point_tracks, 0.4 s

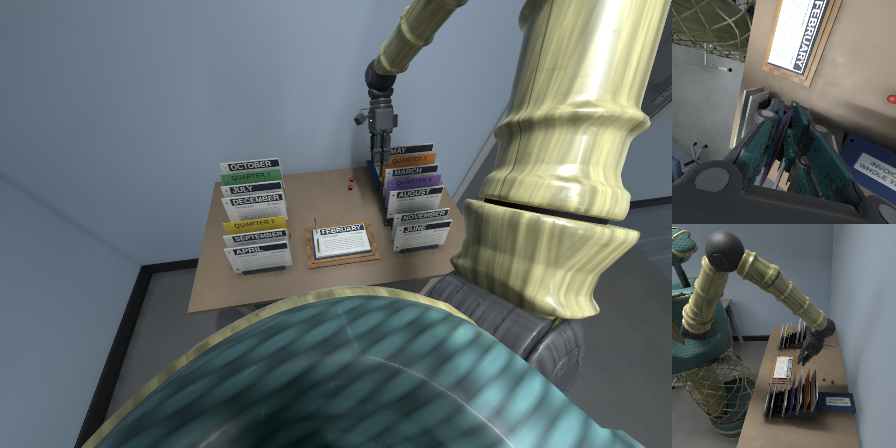R 142 -206 745, 7 91 42, -14 -41 90, 13. Base. Head -30 54. Camera 1476, 0 -59 -81
0: (379.4, 118.0, 0.695)
1: (380.7, 159.7, 0.730)
2: (377.5, 158.1, 0.760)
base: (0.000, 0.000, 0.000)
head: (-0.525, 0.942)

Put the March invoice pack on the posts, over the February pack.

0: (403.2, 115.3, 0.682)
1: (399.9, 156.6, 0.745)
2: (396.2, 152.7, 0.770)
